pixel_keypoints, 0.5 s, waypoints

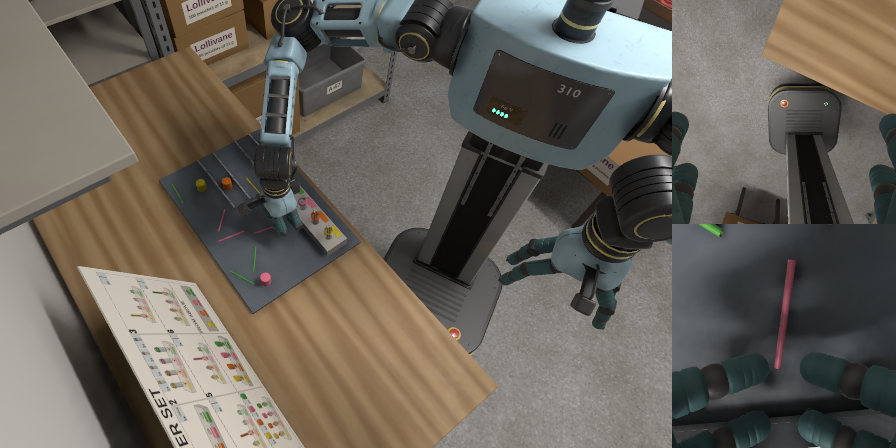R -132 -6 1116, -4 53 85, -53 -73 43, 15, tips 19 -15 109, 19 16 109, -19 16 109, -19 -15 109. L 309 91 658, -4 53 85, -88 -42 22, 112, tips 19 66 131, 19 -66 131, -19 -66 131, -19 66 131. Base. Camera 965, 4 -53 -85

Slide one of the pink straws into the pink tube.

R440458514446507514441494511i500500500m500499500r500500500 B500500500
